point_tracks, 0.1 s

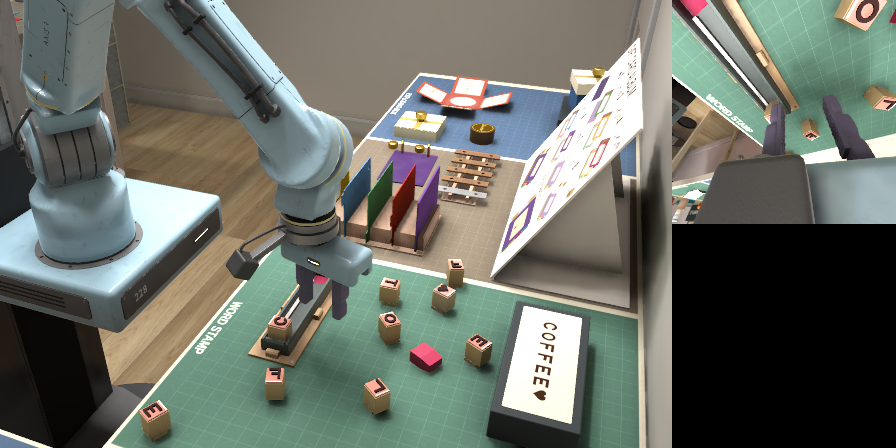R -32 85 809, 0 85 52, 80 32 -51, 39. Camera 563, 0 -86 -52
0: (306.7, 207.5, 0.746)
1: (290.0, 284.1, 0.824)
2: (328.1, 302.1, 0.794)

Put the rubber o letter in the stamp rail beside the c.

0: (353.5, 202.9, 0.757)
1: (338.9, 276.3, 0.840)
2: (366.1, 300.6, 0.797)
